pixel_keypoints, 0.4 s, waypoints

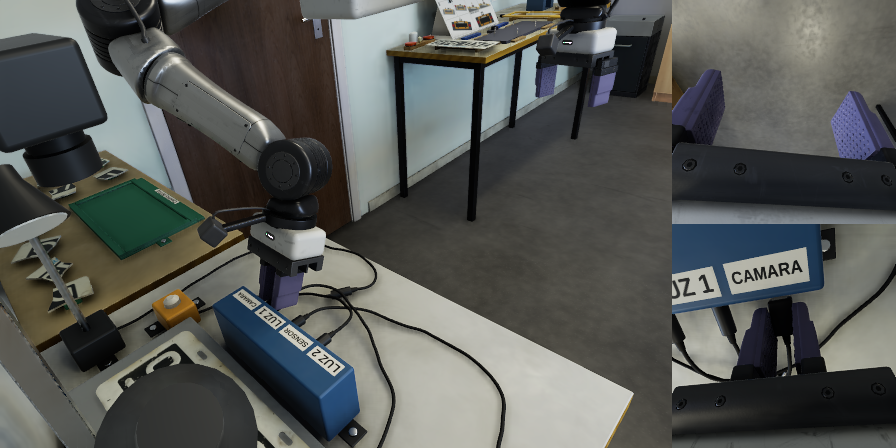R -77 94 589, -16 94 29, -68 -32 66, 17. L 410 -229 765, 10 87 48, -46 -38 80, 94. Camera 434, -12 -84 -53

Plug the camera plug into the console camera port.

R441484478434618488425608470 L744192504705296504763310504
